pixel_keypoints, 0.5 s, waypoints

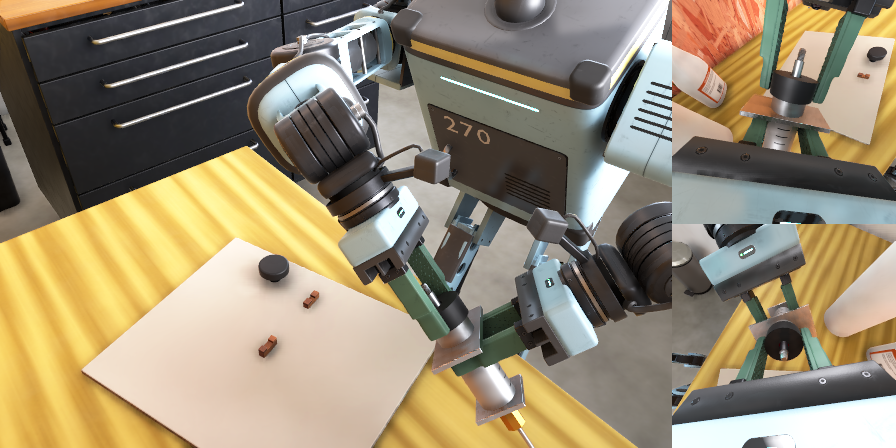R 103 87 592, 56 82 12, -34 35 -87, 46. L 128 127 598, -81 48 33, 21 -29 93, 38. Base. Camera 648, -1 -77 -63

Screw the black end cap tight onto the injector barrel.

R538482501627606452578654552 L736603500623664493623698509 B500500500
